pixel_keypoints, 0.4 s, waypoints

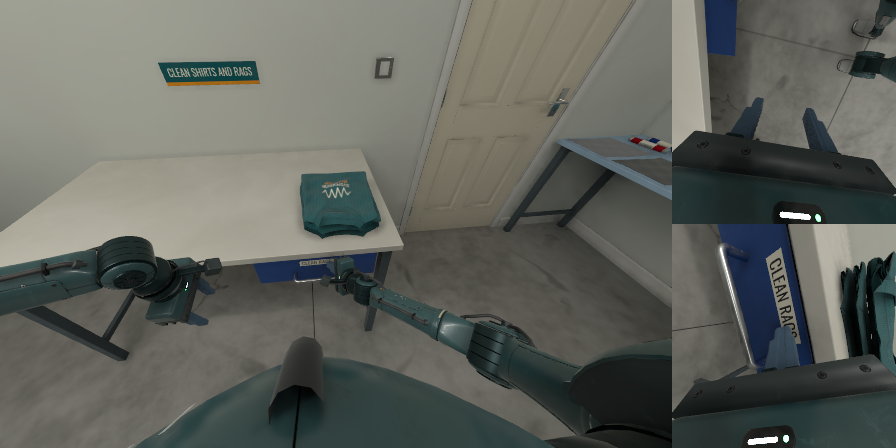R -19 143 782, -47 -17 86, -5 -97 -22, 0. L -290 180 494, 7 59 80, 11 79 -60, 56. Base. Head -7 43. Camera 1381, 0 -73 -68

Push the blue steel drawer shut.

R510575509494560508493552508 L333591500364647502373595501 B500500500
